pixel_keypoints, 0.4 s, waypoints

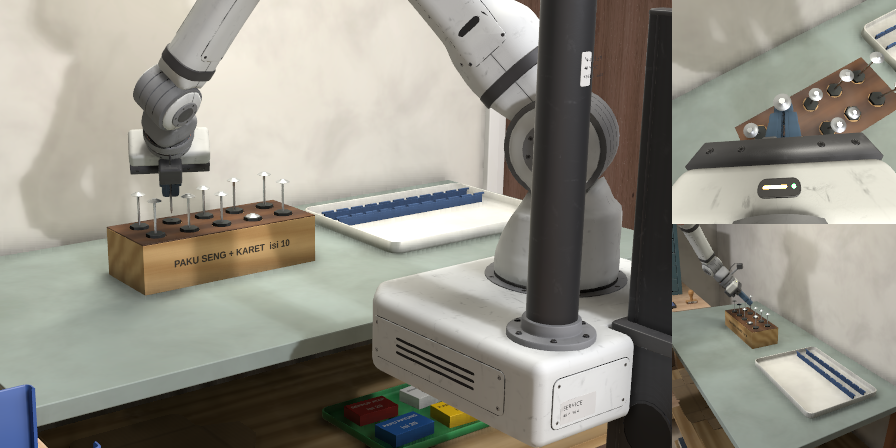R -245 -55 1656, -11 50 86, 99 -5 15, 2. Base. Camera 506, 0 -97 -26

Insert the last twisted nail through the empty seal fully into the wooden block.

R333379500329448500340447500 B500500500
